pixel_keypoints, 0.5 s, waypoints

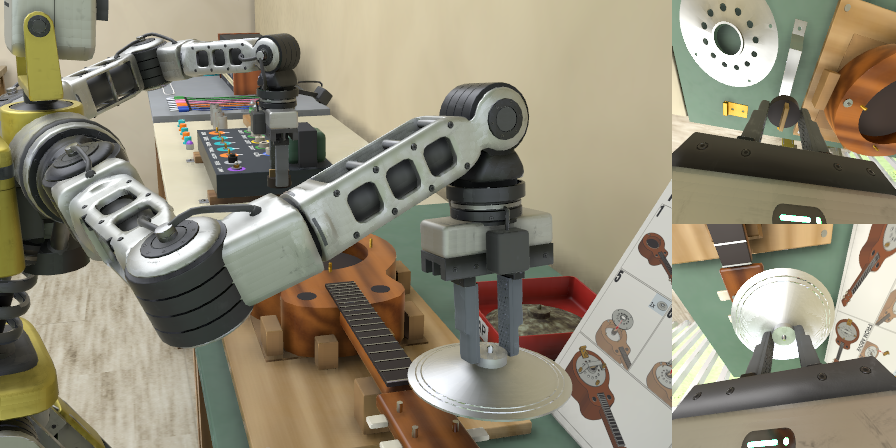R 142 112 744, 6 98 17, 93 -12 34, 30. L -98 -83 1389, 0 95 31, 24 30 -92, 41. Base. Camera 485, 0 -95 -31

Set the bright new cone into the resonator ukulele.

R553399714549561709572547716 L441324500445432503441421497 B500500500
